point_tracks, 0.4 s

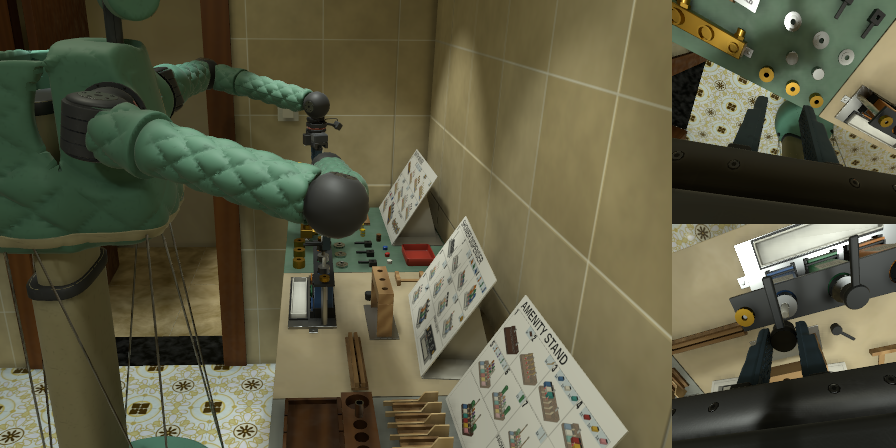R -25 52 1592, -2 94 35, 1 -35 94, 26. L -66 -199 2014, -1 93 35, 32 34 -88, 35. Base. Camera 835, 1 -94 -35
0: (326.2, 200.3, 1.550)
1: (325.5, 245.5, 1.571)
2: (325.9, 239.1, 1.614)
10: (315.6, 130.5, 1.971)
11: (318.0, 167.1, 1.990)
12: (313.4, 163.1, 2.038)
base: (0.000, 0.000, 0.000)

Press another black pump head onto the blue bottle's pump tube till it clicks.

0: (326.6, 205.7, 1.558)
1: (326.3, 249.8, 1.584)
2: (326.0, 244.6, 1.618)
10: (315.6, 130.3, 1.969)
11: (317.9, 167.0, 1.987)
12: (313.3, 163.0, 2.036)
base: (0.000, 0.000, 0.001)
